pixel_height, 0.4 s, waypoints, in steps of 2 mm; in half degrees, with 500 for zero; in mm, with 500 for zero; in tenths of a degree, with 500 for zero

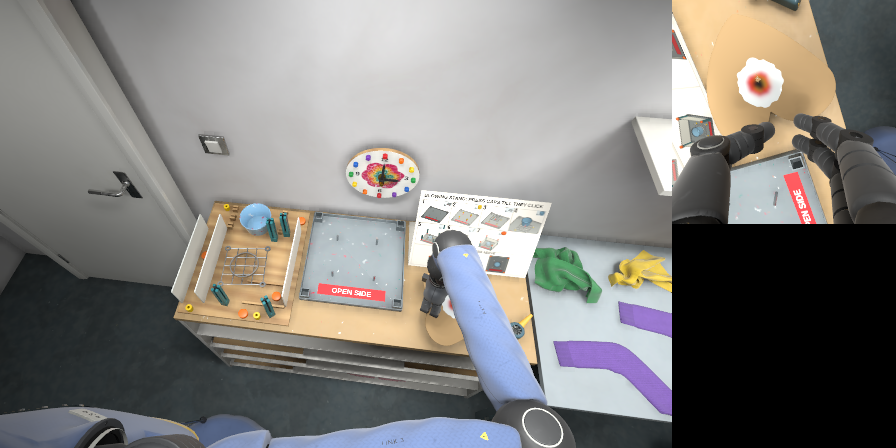R 310 1174 443, 15 99 2, -50 10 -86, 23, tips 0 -24 176, 15 22 178, -15 22 178. Base. Camera 1312, 0 85 53, 100 0 0

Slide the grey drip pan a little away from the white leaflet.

R399285075503563508501t500499500i500500500m500501500 B500500500
